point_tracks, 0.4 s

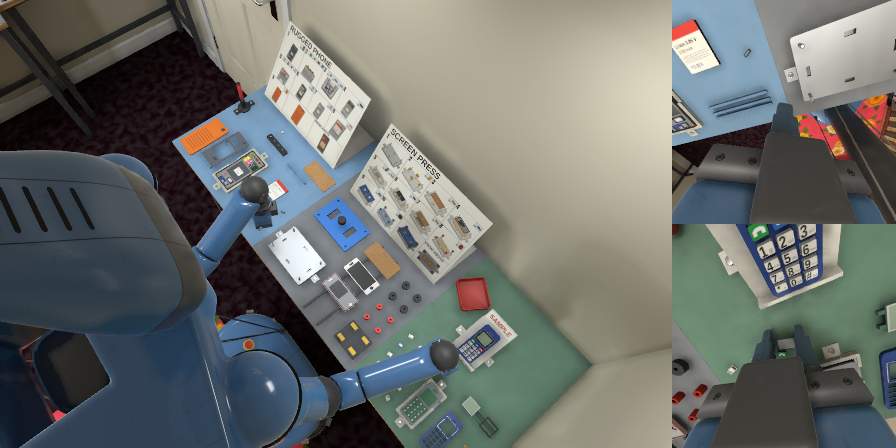R 307 394 1346, 18 30 94, 46 82 -35, 30. L -219 -1 1436, 0 40 92, 18 90 -40, 0. Base. Camera 1407, 0 -40 -92
0: (441.2, 356.0, 1.234)
1: (435.2, 349.5, 1.355)
2: (444.3, 365.2, 1.337)
10: (259.4, 205.8, 1.326)
11: (265.5, 225.4, 1.432)
12: (264.7, 219.7, 1.440)
base: (0.000, 0.000, 0.000)

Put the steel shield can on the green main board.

0: (441.2, 356.0, 1.234)
1: (435.9, 350.8, 1.354)
2: (443.6, 363.9, 1.339)
